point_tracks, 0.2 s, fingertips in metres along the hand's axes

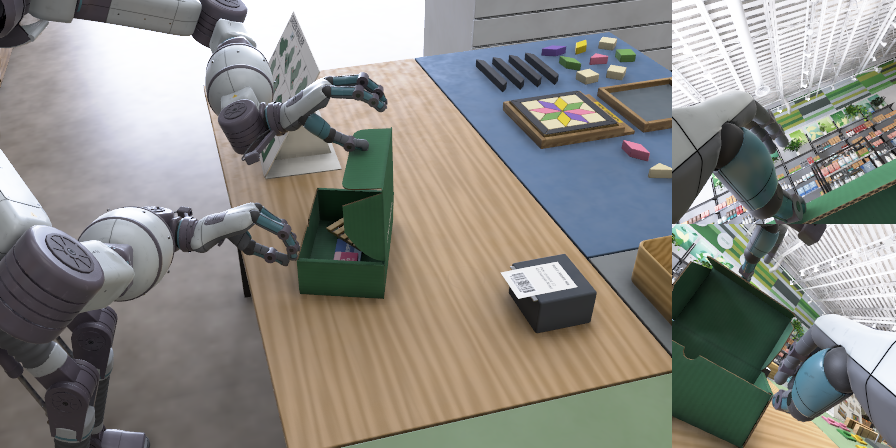R -95 53 1382, 79 55 27, 60 -60 -53, 9, tips 21 43 153, 30 73 155, 6 73 155. L 62 -192 1380, 94 33 9, -32 75 58, 71, tips 21 -7 152, 29 -98 154, 6 -99 155. Base. Camera 941, -4 -82 -58
0: (231.4, 216.2, 1.350)
1: (280.1, 255.9, 1.390)
2: (288.9, 246.8, 1.374)
3 thumb: (0.021, 0.043, 0.153)
4 index: (0.030, 0.073, 0.155)
5 middle: (0.006, 0.073, 0.155)
10: (307.9, 98.4, 1.369)
11: (360.1, 140.1, 1.406)
12: (376.8, 99.8, 1.354)
13 thumb: (0.021, -0.007, 0.152)
14 index: (0.029, -0.098, 0.154)
15 middle: (0.006, -0.099, 0.155)
base: (0.000, 0.000, 0.000)

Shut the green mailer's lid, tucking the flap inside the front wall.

0: (231.2, 216.2, 1.350)
1: (279.8, 256.1, 1.390)
2: (288.8, 246.8, 1.374)
3 thumb: (0.021, 0.042, 0.154)
10: (310.5, 100.3, 1.371)
11: (358.1, 146.1, 1.415)
12: (379.3, 107.2, 1.362)
13 thumb: (0.020, -0.006, 0.153)
